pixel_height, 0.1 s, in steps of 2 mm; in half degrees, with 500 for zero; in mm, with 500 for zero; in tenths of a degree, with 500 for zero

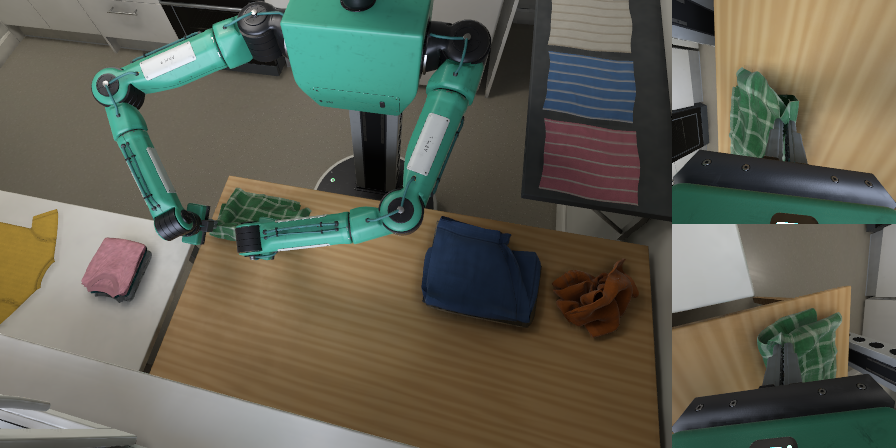R -483 1128 561, 11 90 42, 21 -43 88, 2. L -277 1126 506, 11 91 41, -22 42 -88, 5. Base. Camera 1984, -9 90 43, 100 9 0

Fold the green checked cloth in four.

R212231417502500500498 L277245418502500499502 B500500500
